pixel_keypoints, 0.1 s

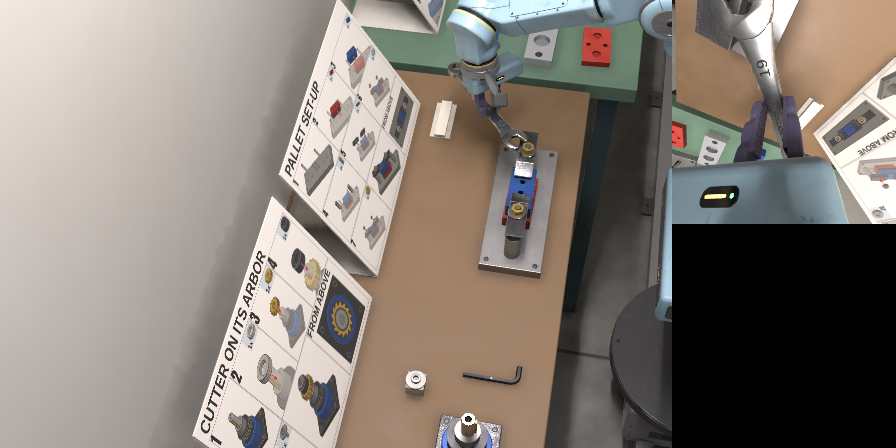R 272 -212 1978, 17 71 69, -87 43 -23, 20. Base. Camera 1617, -7 -58 -81

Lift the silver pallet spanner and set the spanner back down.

R643248503652323502643330504 B500500500
